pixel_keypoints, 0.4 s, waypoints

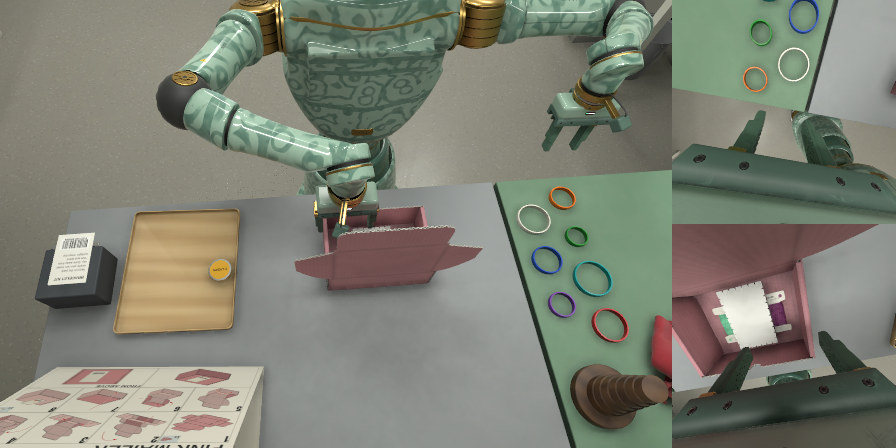R 19 0 872, 0 46 89, -100 8 -4, 92. L 485 -173 909, 0 56 83, -100 4 -3, 51. Base. Camera 911, 2 -45 -89

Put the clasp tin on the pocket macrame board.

R463459496490491505443515489 L750313500706380500738378500 B500500500
